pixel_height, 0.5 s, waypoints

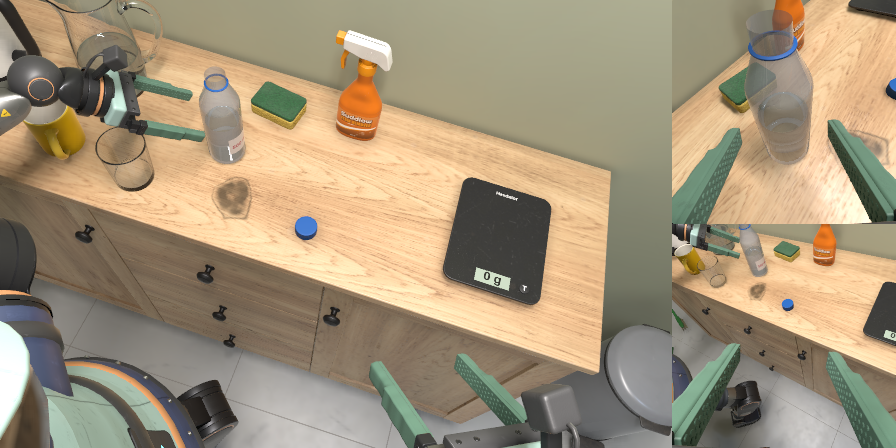R 123 480 108, -27 64 72, 96 22 16, 80. L -188 682 570, 77 57 29, 35 1 -94, 80. Camera 804, 7 88 48, 100 -8 0

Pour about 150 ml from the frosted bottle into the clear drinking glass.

R424371324 L223128066500500500500
